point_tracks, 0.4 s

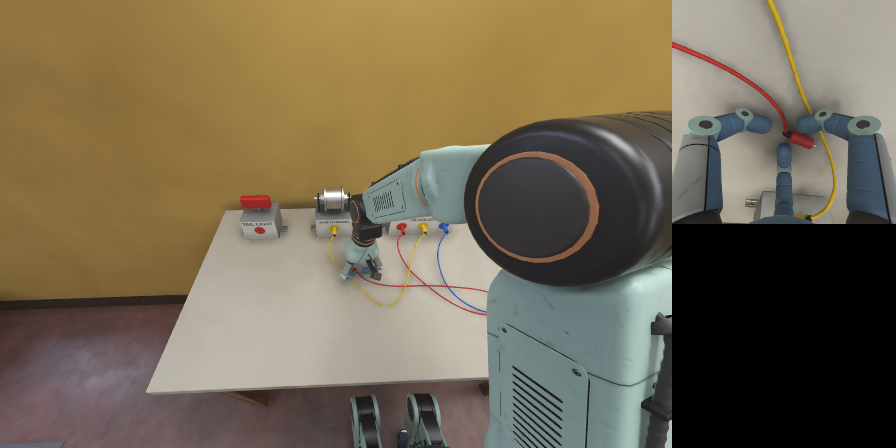R 60 138 671, -5 68 73, -98 -18 10, 32, tips 0 -24 133, 21 12 133, -21 12 133. Base. Head -2 46. Camera 582, 0 -69 -72
0: (360.7, 244.7, 0.583)
1: (363.8, 271.0, 0.668)
2: (346.7, 267.5, 0.673)
3: (0.000, -0.024, 0.133)
4: (0.021, 0.012, 0.133)
5: (-0.021, 0.012, 0.133)
base: (0.000, 0.000, 0.000)
head: (-0.041, 0.811)

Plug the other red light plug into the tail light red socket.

0: (356.7, 245.0, 0.584)
1: (360.3, 271.2, 0.669)
2: (343.2, 267.7, 0.674)
head: (-0.041, 0.809)
